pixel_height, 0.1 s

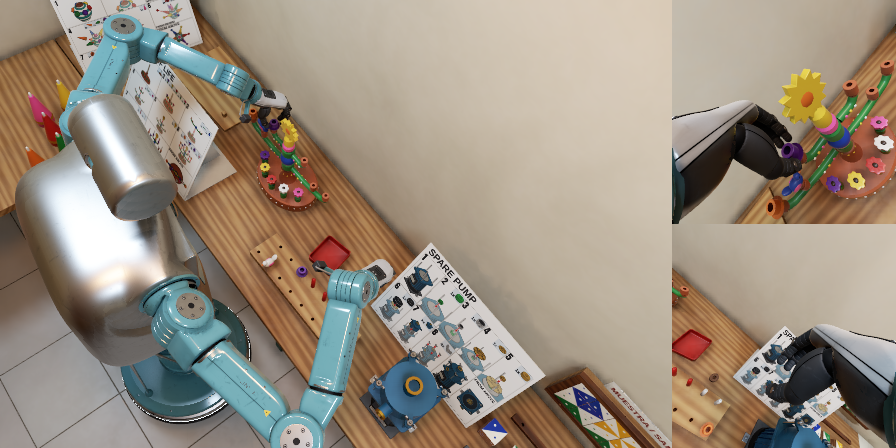R 191 1163 433, 0 100 0, 77 0 64, 34, tips 15 22 124, 21 71 125, 4 71 126. L -53 1284 969, 1 100 -1, -91 0 -42, 29, tips 15 -25 124, 21 -69 126, 4 -69 125. Base. Camera 1532, 9 89 45, 100 -10 0

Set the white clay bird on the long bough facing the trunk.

R367284363500496500497t500502500i500498500m500498500 L273118256500500500501t500500500i500500500m500500500
